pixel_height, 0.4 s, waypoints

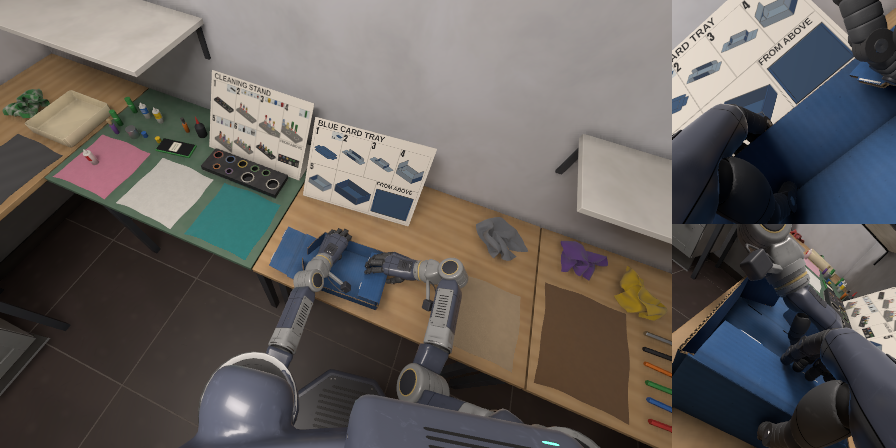R 192 944 358, -28 95 11, -89 -30 35, 63, tips 15 18 126, 22 96 126, 5 97 125, -13 94 122, -27 95 107. L 75 985 484, 25 85 46, -41 52 -75, 25, tips 12 -34 120, 21 -73 125, 4 -75 125, -12 -71 121, -27 -75 109. Base. Camera 1004, 4 86 50, 100 -5 0

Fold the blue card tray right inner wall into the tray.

R381277054499501498479t501514496i499481500m499487500r500497500l500498501 L344247009498502501515t503515504i500500500m500499500r500500500l500500500 B500500500
